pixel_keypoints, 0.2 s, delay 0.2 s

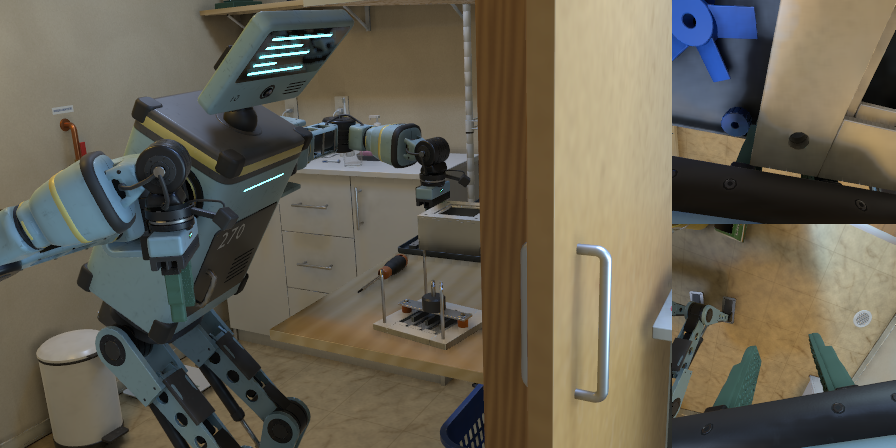R -224 120 1054, 7 96 26, -1 26 -97, 50. L 262 12 1915, 6 96 26, -54 25 -80, 28. Base. Camera 542, -7 -96 -26

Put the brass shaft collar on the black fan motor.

L595439500595506506598503494 B500500500
